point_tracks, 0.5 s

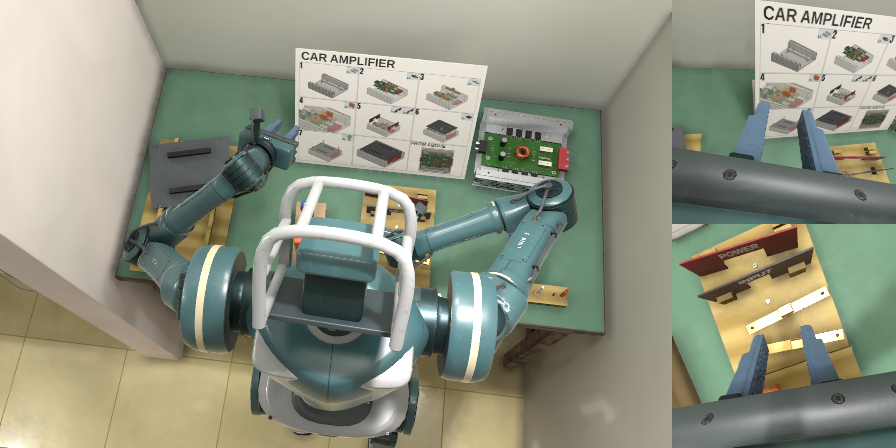R 152 35 1526, 12 -8 99, 96 24 -10, 34. L -106 -201 1410, 32 -50 80, 92 35 -15, 30. Base. Camera 1539, -2 -35 -93
0: (400.1, 244.1, 1.407)
1: (390.1, 235.4, 1.529)
2: (413.1, 241.2, 1.523)
10: (261.7, 151.3, 1.314)
11: (295.8, 131.7, 1.407)
12: (274.3, 124.0, 1.414)
base: (0.000, 0.000, 0.000)

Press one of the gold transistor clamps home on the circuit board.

0: (400.2, 243.8, 1.407)
1: (390.2, 235.2, 1.529)
2: (413.2, 241.0, 1.523)
10: (261.8, 151.2, 1.314)
11: (295.8, 131.6, 1.407)
12: (274.4, 123.9, 1.414)
base: (0.007, 0.003, -0.001)
